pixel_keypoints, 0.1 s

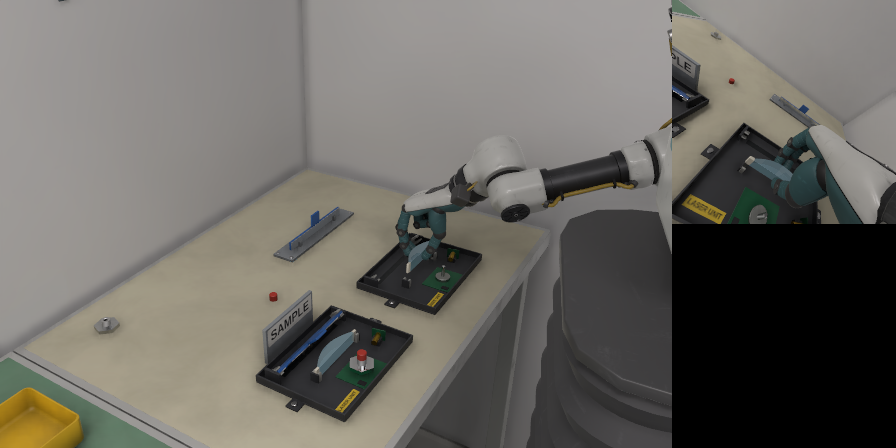R 142 45 1213, -10 87 48, -84 -33 43, 15, tips 15 30 124, 23 60 125, 6 60 125, -10 43 56, -22 41 51. Base. Camera 1477, -1 -88 -48

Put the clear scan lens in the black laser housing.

R590448502585541505575535499t500509498i499496499m500496498r500500500l500500500 B500500500
